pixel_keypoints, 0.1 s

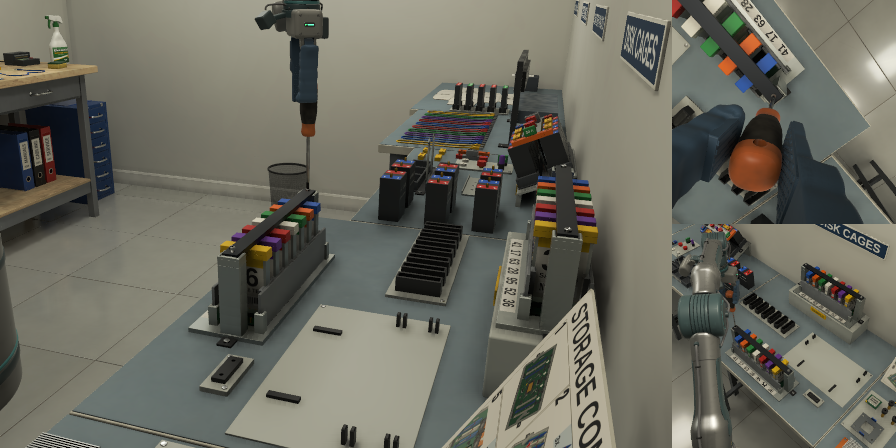R -62 -232 1171, -2 94 34, -27 -33 91, 31. Base. Camera 1343, 2 -94 -34

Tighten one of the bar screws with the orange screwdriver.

R468205502467310515469308492 B500500500
